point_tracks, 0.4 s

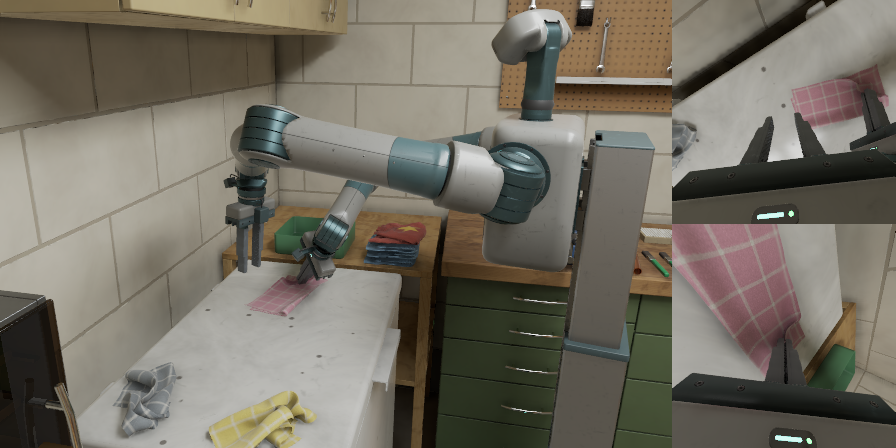R -98 159 1618, -35 53 77, -38 -83 40, 2. L -218 102 1401, -7 94 33, 56 -23 80, 39. Base. Camera 665, 1 -95 -30
0: (314.3, 257.7, 1.525)
1: (302.6, 280.9, 1.613)
2: (299.9, 274.3, 1.622)
10: (249.7, 218.4, 1.361)
11: (256.4, 260.0, 1.424)
12: (240.4, 266.8, 1.377)
base: (0.000, 0.000, 0.000)

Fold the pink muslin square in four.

0: (314.5, 255.8, 1.522)
1: (301.9, 277.7, 1.613)
2: (299.6, 271.5, 1.620)
10: (249.7, 218.5, 1.362)
11: (256.4, 260.0, 1.424)
12: (240.4, 266.8, 1.377)
